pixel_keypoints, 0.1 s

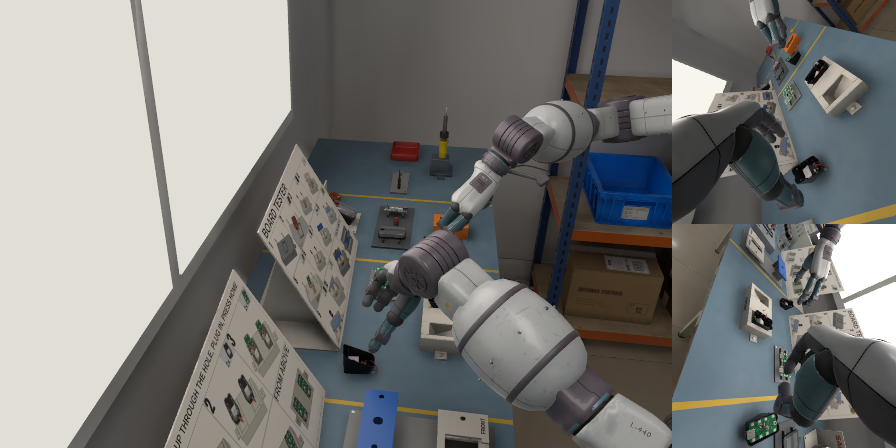R 263 18 1488, -33 65 68, -64 38 -67, 6, tips 24 39 133, 27 78 135, 9 54 93. L 75 179 1201, -45 76 47, -6 50 -86, 97, tips 21 1 153, 30 -117 155, 5 -116 155. Base. Camera 1660, 0 -87 -49

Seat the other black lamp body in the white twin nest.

R638457500615508498611513502t500500500i500500500m500500499 L568581505535681508536624502t500495500i500505500m500505500 B500500500
